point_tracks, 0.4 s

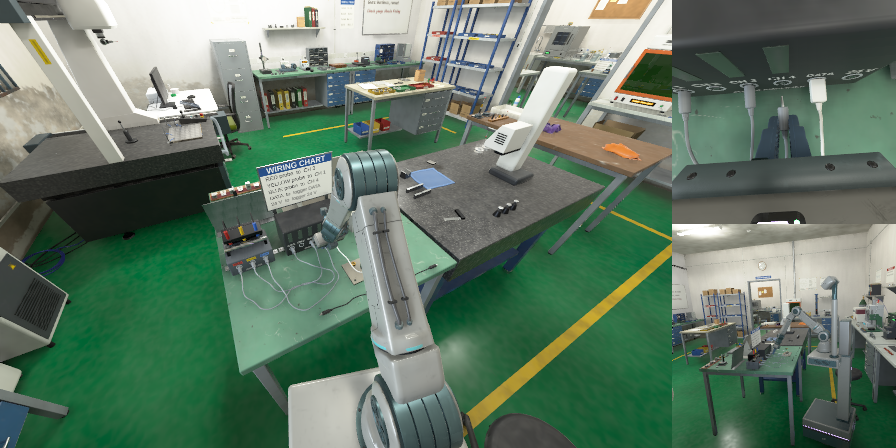R -45 87 946, -20 40 89, 89 -30 34, 11. Base. Head -10 42. Camera 748, 0 -74 -67
0: (329.2, 233.6, 0.839)
1: (320.5, 245.5, 0.941)
2: (327.4, 243.0, 0.952)
base: (0.000, 0.000, 0.000)
head: (-0.174, 0.733)

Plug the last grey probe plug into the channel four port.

0: (327.7, 231.4, 0.850)
1: (320.5, 242.7, 0.955)
2: (324.9, 241.1, 0.961)
